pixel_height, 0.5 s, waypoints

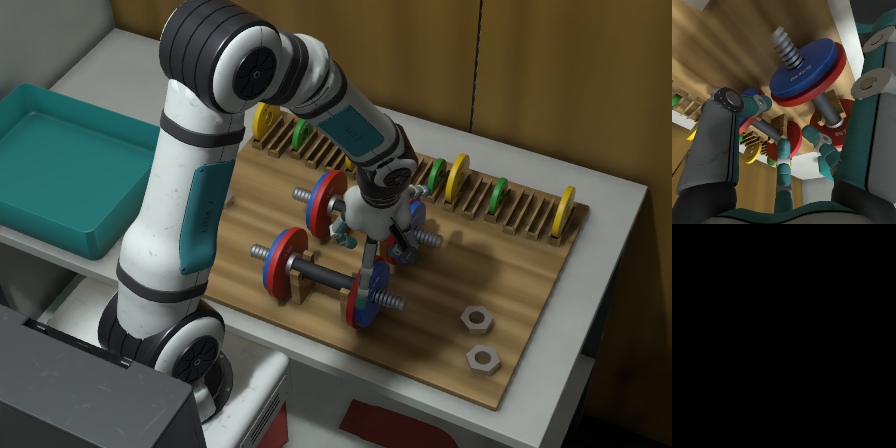R 17 1184 1081, -8 96 26, -88 -19 44, 51, tips 0 -37 146, 113 -37 129, 19 26 146, -19 26 146, -113 -37 129. Base. Camera 1354, -2 73 69, 100 3 0

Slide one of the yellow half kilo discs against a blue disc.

R412189171496500490480t500503500i500500499m494491500r506492500l501500500 B500500500
